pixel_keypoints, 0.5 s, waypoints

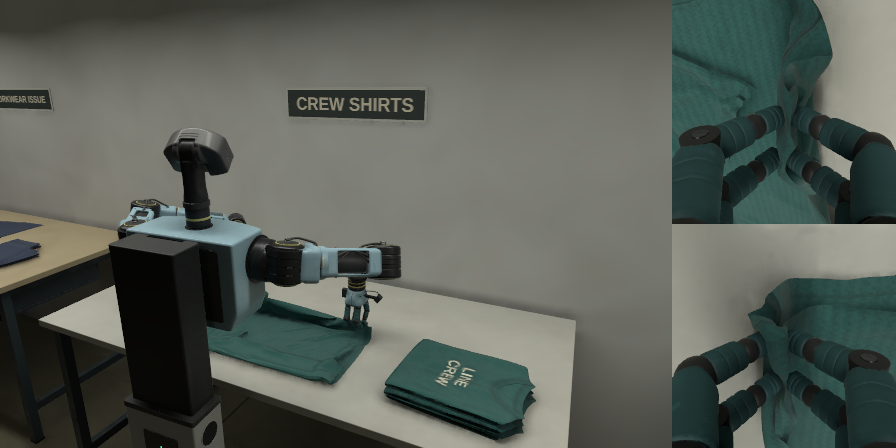R 71 340 1648, 1 96 29, -47 27 -84, 1, tips 18 -11 129, 19 6 127, -19 8 128, -19 -8 128. L -352 210 1787, 1 96 29, 60 -24 77, 0, tips 18 11 128, 19 -6 127, -19 -8 128, -19 8 128. Base. Camera 865, -2 -95 -30

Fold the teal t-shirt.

R523595513523641511521643516t500521488i500472481m500471480r500530480 L402538500405583498403584502t500481490i500527481m500530480r500470480 B479500500
